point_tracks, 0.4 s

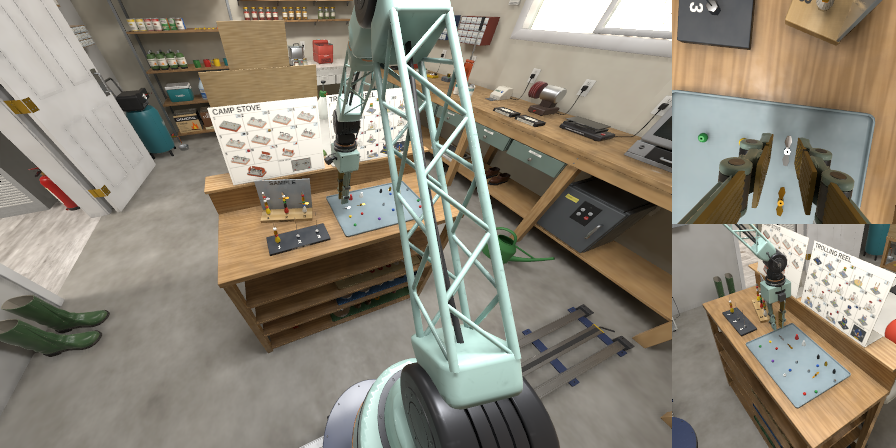R 34 -127 1048, 0 72 69, -31 -66 69, 28. Camera 1583, 0 -71 -70
0: (343.1, 173.3, 0.965)
1: (344.1, 198.8, 1.031)
2: (340.6, 192.9, 1.064)

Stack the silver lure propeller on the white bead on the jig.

0: (345.5, 180.5, 1.001)
1: (347.1, 204.4, 1.070)
2: (342.4, 198.7, 1.101)
